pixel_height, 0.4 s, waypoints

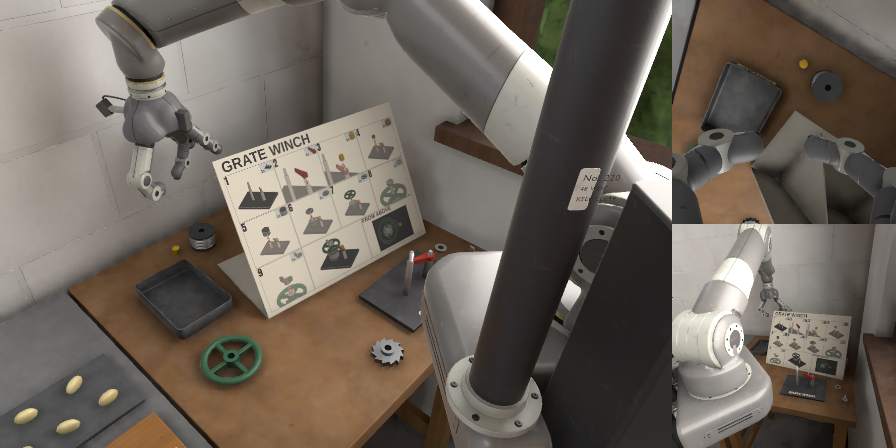R -290 518 805, 1 100 2, 31 -3 95, 34, tips 0 -30 158, 30 125 157, 0 27 160, -30 124 158. Base. Camera 726, 1 60 80, 100 -2 0

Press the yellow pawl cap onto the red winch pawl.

R171201161502550502501t500500500i500499500m500500500r500501499 B500500500
